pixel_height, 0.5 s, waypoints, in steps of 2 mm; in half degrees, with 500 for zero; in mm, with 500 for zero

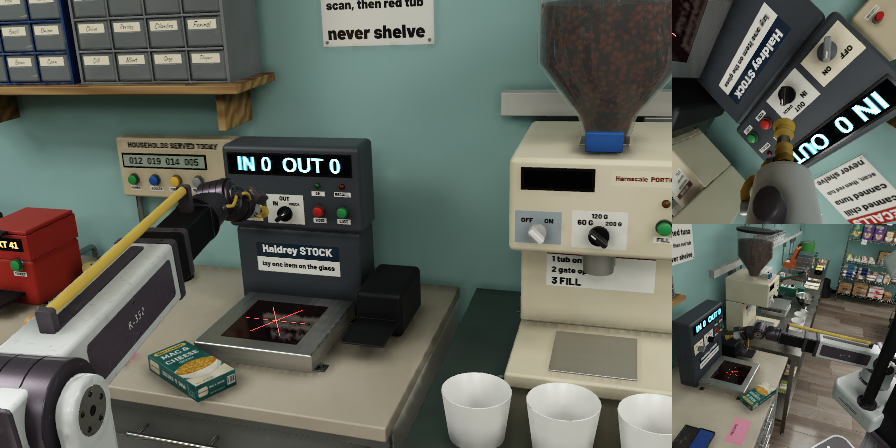R -179 470 1512, 31 42 85, -67 -53 51, 40. Camera 1646, -2 32 95, 100 6 0

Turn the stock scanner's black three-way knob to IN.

R274218576500500500500
